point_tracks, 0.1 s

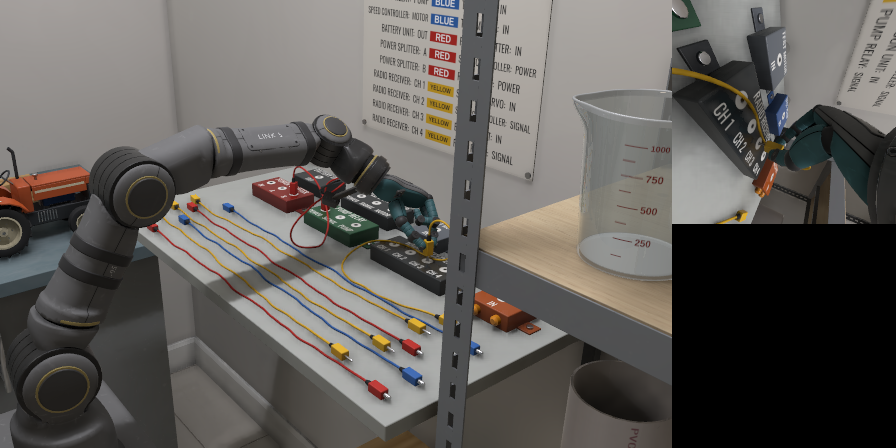R 138 26 1106, 34 89 -32, 89 -18 42, 1, tips 14 29 104, 13 49 105, 5 38 53. Base. Camera 511, 0 -92 -39
0: (397.4, 172.0, 1.144)
1: (420.2, 241.8, 1.101)
2: (432.0, 239.1, 1.110)
3: (0.014, 0.029, 0.104)
4: (0.013, 0.049, 0.105)
5: (0.005, 0.038, 0.053)
base: (0.000, 0.000, 0.000)

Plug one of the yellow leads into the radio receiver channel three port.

0: (397.1, 173.1, 1.145)
1: (420.2, 242.8, 1.102)
2: (431.2, 240.3, 1.111)
3: (0.015, 0.044, 0.099)
4: (0.016, 0.034, 0.099)
